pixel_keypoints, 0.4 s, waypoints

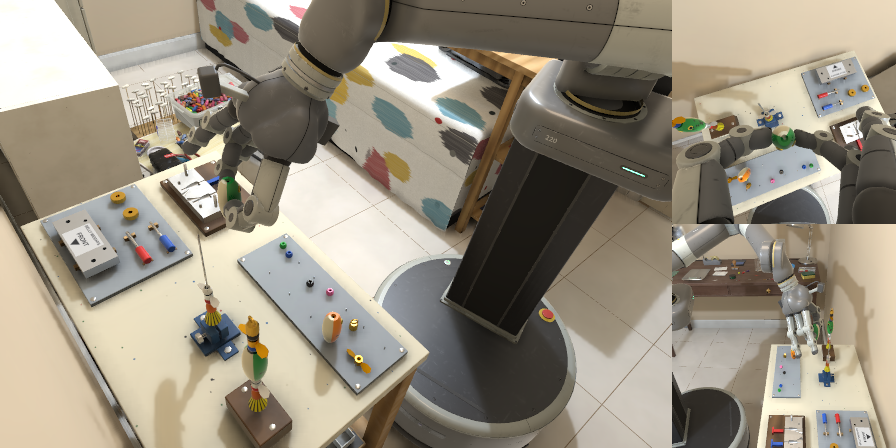R -132 -27 567, -57 68 47, -33 -71 63, 21, tips 0 -25 157, 30 101 173, 0 20 160, -30 100 174. Base. Camera 623, 9 -70 -71

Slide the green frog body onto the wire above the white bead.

R423332414373469430369446416t500503498i500493503m500492497r500495502 B500500500
